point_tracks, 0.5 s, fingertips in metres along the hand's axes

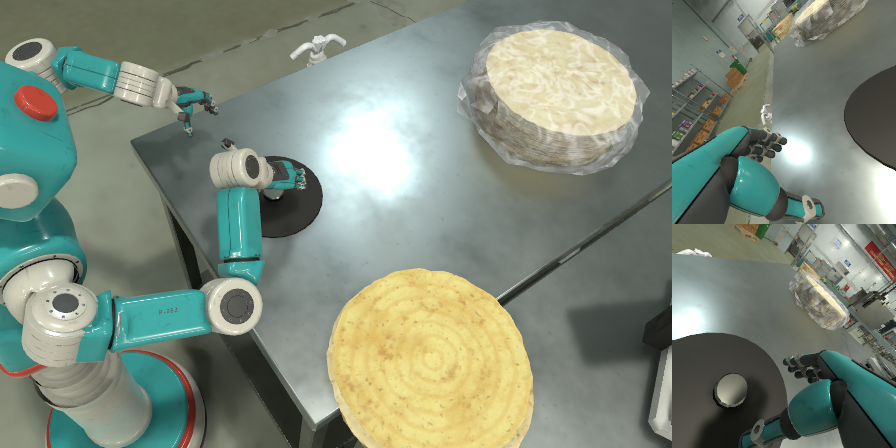R -103 -72 1014, -13 33 93, 89 -37 26, 63, tips 10 -8 81, 14 69 82, 3 70 83, -8 70 80, -19 69 68. L -248 -189 1053, 14 60 79, -55 71 -45, 56, tips 10 2 82, 14 -64 83, 2 -64 83, -8 -64 80, -18 -65 70. Camera 898, 8 -54 -84
0: (279.8, 152.1, 0.902)
1: (255.2, 190.7, 1.004)
2: (298.2, 174.3, 1.025)
3 thumb: (0.010, -0.008, 0.081)
4 index: (0.014, 0.069, 0.082)
5 middle: (0.003, 0.070, 0.083)
6 ring: (-0.008, 0.070, 0.080)
7 little: (-0.019, 0.069, 0.068)
10: (178.0, 67.8, 0.959)
11: (187.3, 134.0, 1.036)
12: (214.3, 108.0, 1.070)
13 thumb: (0.010, 0.002, 0.082)
14 index: (0.014, -0.064, 0.083)
15 middle: (0.002, -0.064, 0.083)
16 ring: (-0.008, -0.064, 0.080)
17 little: (-0.018, -0.065, 0.070)

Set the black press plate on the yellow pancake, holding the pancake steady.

0: (276.4, 145.9, 0.913)
1: (252.2, 185.5, 1.013)
2: (294.4, 168.5, 1.036)
10: (175.5, 65.8, 0.960)
11: (185.0, 132.0, 1.038)
12: (211.9, 106.3, 1.072)
13 thumb: (0.009, 0.002, 0.082)
17 little: (-0.018, -0.065, 0.069)
